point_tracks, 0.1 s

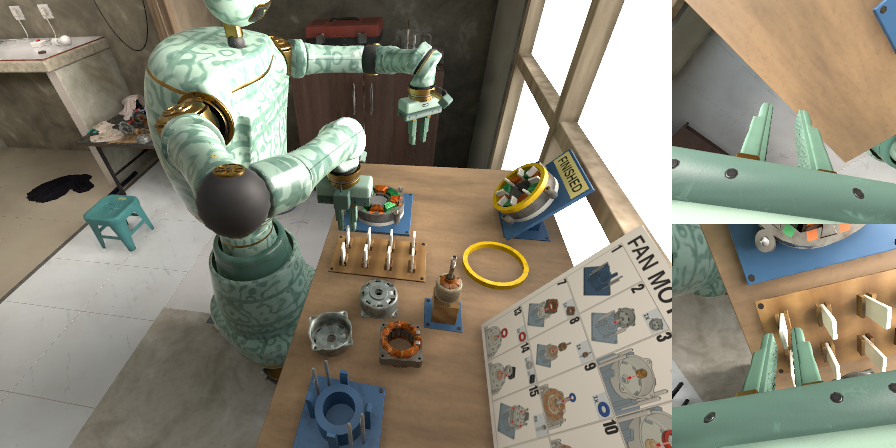R 26 2 811, 7 76 64, 98 8 -21, 16. L 235 -247 1031, 7 76 64, -92 30 -25, 24. Base. Camera 593, -7 -76 -64
0: (343.2, 179.1, 0.734)
1: (338.5, 223.0, 0.815)
2: (354.2, 224.3, 0.808)
10: (419.7, 96.2, 0.954)
11: (409.8, 139.3, 1.026)
12: (423.1, 135.6, 1.037)
base: (0.000, 0.000, 0.000)

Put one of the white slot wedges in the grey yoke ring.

0: (343.2, 182.1, 0.739)
1: (338.5, 225.5, 0.820)
2: (354.2, 226.8, 0.813)
